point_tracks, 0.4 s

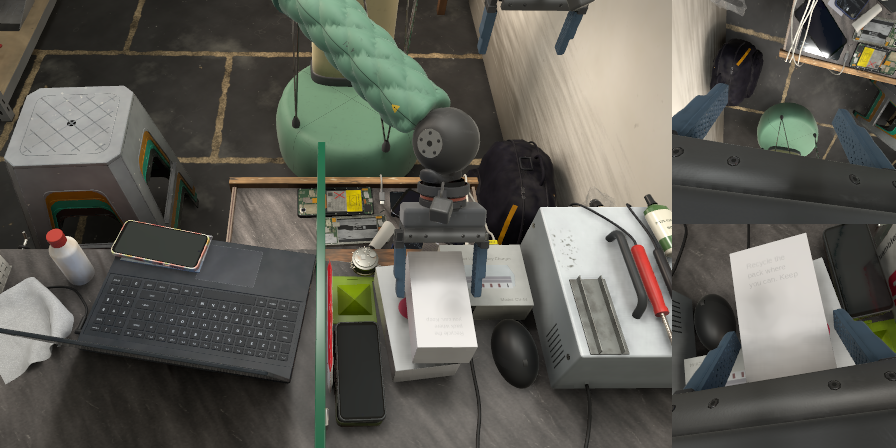R 146 91 800, 0 97 25, -100 0 -2, 98. L 286 -275 860, -2 58 82, -100 0 -2, 110. Camera 894, 2 -58 -82
0: (441.5, 204.4, 0.770)
1: (478.4, 286.3, 0.802)
2: (396.1, 286.7, 0.799)
10: (546.7, -30.6, 0.762)
11: (479.1, 43.2, 0.859)
12: (563.4, 43.7, 0.861)

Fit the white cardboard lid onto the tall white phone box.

0: (444.9, 153.0, 0.747)
1: (482.8, 239.3, 0.779)
2: (398.1, 239.7, 0.776)
10: (546.3, -30.9, 0.762)
11: (478.9, 43.0, 0.859)
12: (563.2, 43.4, 0.861)
